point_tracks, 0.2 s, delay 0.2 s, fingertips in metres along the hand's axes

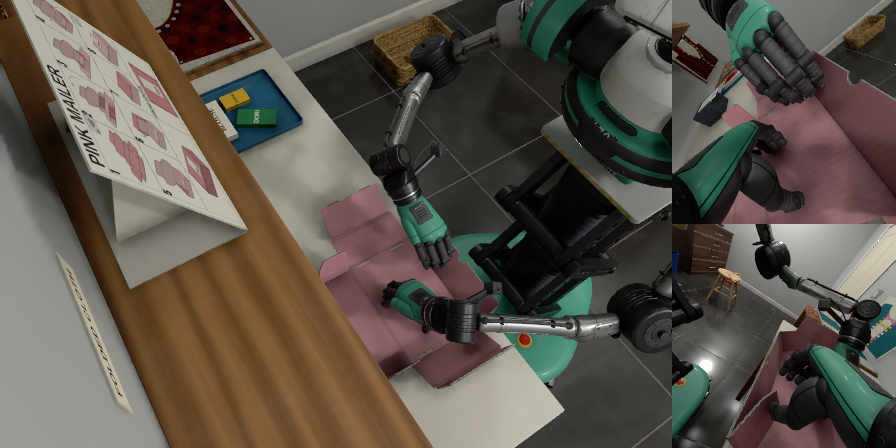R 207 51 1154, 20 60 78, 49 63 -61, 42, tips 15 20 124, 21 76 125, 4 76 125, -12 77 122, -27 79 109. L 158 181 1136, -3 51 86, 57 71 -41, 73, tips 15 -3 124, 21 -91 126, 4 -90 125, -12 -91 121, -27 -89 109. Base. Camera 1884, 1 -51 -86
0: (429.7, 212.4, 1.061)
1: (425.0, 238.0, 1.173)
2: (442.5, 257.2, 1.135)
3 thumb: (0.015, 0.020, 0.124)
4 index: (0.021, 0.076, 0.125)
5 middle: (0.004, 0.076, 0.125)
6 ring: (-0.012, 0.077, 0.122)
7 little: (-0.027, 0.079, 0.109)
10: (420.7, 286.5, 1.034)
11: (425.5, 328.4, 1.118)
12: (397.4, 293.4, 1.155)
13 thumb: (0.015, -0.003, 0.124)
14 index: (0.021, -0.091, 0.126)
15 middle: (0.004, -0.090, 0.125)
16 ring: (-0.012, -0.091, 0.121)
17 little: (-0.027, -0.089, 0.109)
base: (0.000, 0.000, 0.000)

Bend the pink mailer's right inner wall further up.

0: (409.4, 200.9, 1.066)
1: (407.4, 227.5, 1.178)
2: (421.1, 248.5, 1.138)
3 thumb: (0.016, 0.018, 0.124)
6 ring: (-0.012, 0.076, 0.122)
10: (419.8, 289.2, 1.042)
11: (425.1, 330.4, 1.126)
12: (397.3, 295.9, 1.164)
13 thumb: (0.014, -0.005, 0.125)
14 index: (0.021, -0.090, 0.125)
15 middle: (0.003, -0.096, 0.126)
17 little: (-0.028, -0.093, 0.108)
